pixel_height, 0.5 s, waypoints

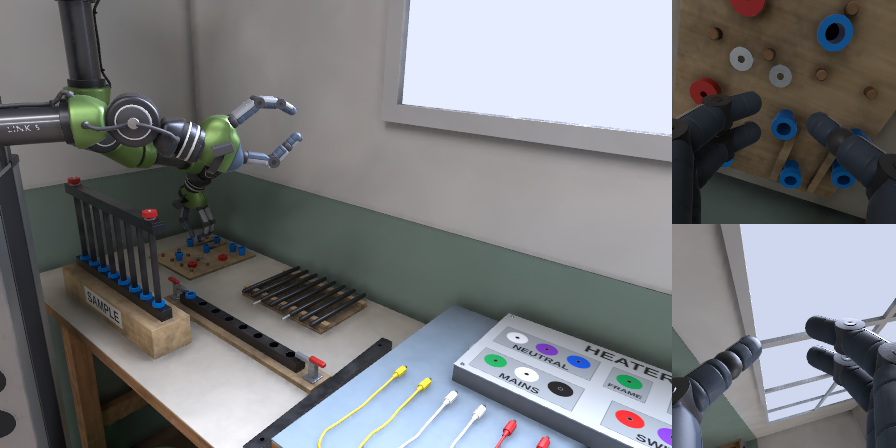R -73 117 804, 91 -25 34, -24 -97 -9, 30, tips 0 -24 146, 12 23 147, -12 23 147. L -400 541 1381, 8 100 -4, -89 9 45, 30, tips 0 24 145, 12 -23 146, -12 -23 146. Base. Camera 619, 1 34 94, 100 -3 0

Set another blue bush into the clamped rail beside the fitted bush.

R288124502t500500500i500500500m500500500 L201227059505528509499t500500500i500500500m500500500 B500500500
